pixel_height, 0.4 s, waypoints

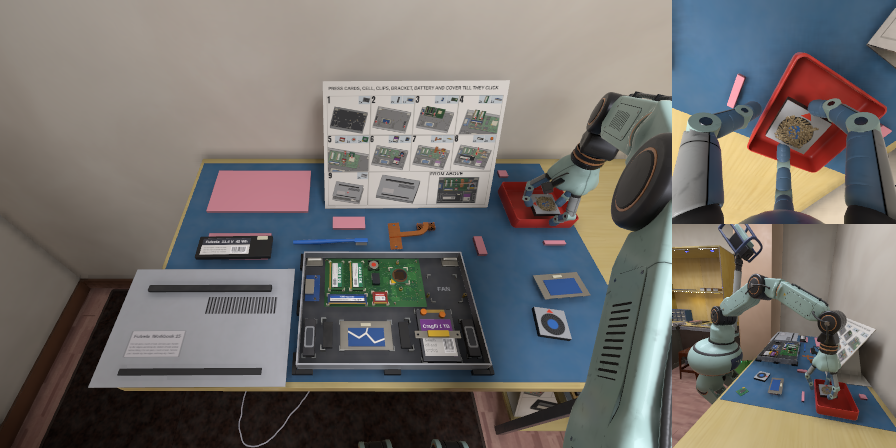R 509 599 516, 0 100 1, 1 -1 100, 63, tips 0 -38 147, 35 19 147, -35 20 147. Base. Head 0 52. Camera 648, 0 79 62, 100 0 0

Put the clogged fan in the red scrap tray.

R541214022500501500485t500500500i477497494m524497494 B500500500
